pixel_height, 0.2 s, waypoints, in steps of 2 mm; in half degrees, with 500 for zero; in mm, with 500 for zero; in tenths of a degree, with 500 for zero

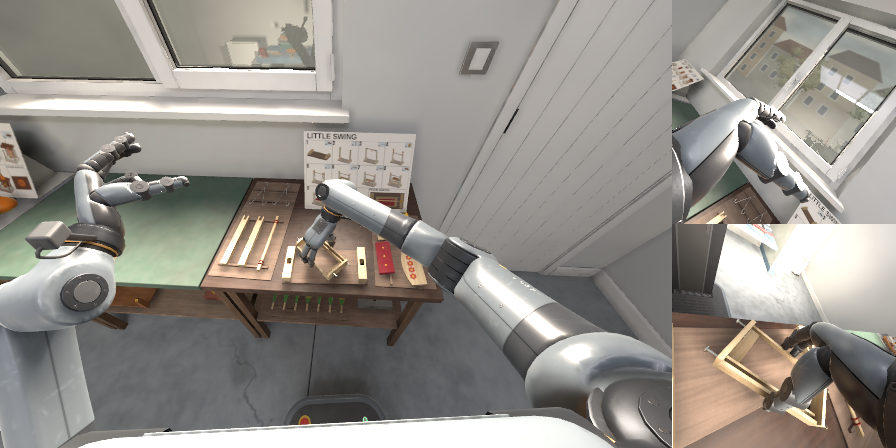R -50 611 426, -1 100 8, -73 4 -68, 77, tips 17 1 124, 28 95 125, 6 95 125, -13 42 57. L -309 213 332, 51 1 86, 82 30 -49, 96, tips 17 13 122, 29 -106 124, 6 -107 125, -13 -40 67. Base. Camera 1416, 0 74 67, 100 0 0

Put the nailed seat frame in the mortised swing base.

R321254403500475500485t501518501i499490501m500490500r500499500 L153162602t500500500r500500500
